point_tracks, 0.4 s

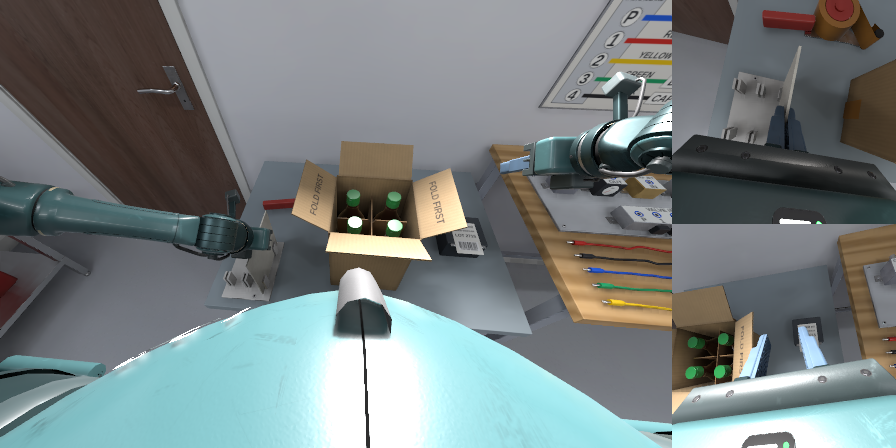R 338 -103 442, -2 -8 100, 100 -1 2, 40. L -199 41 625, 4 11 99, 100 8 -4, 2. Base. Head 5 52. Camera 683, 0 -61 -79
0: (590.3, 153.0, 0.323)
1: (503.7, 166.8, 0.441)
2: (535.8, 166.6, 0.443)
10: (238.1, 236.1, 0.505)
11: (262.5, 239.1, 0.624)
12: (254.0, 238.3, 0.625)
base: (0.000, 0.000, 0.000)
head: (0.080, 0.914)

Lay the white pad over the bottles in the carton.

0: (594.7, 161.7, 0.327)
1: (509.7, 177.2, 0.443)
2: (518.8, 175.2, 0.447)
10: (223.9, 212.2, 0.443)
11: (254.4, 220.4, 0.561)
12: (245.9, 219.9, 0.562)
head: (0.081, 0.914)
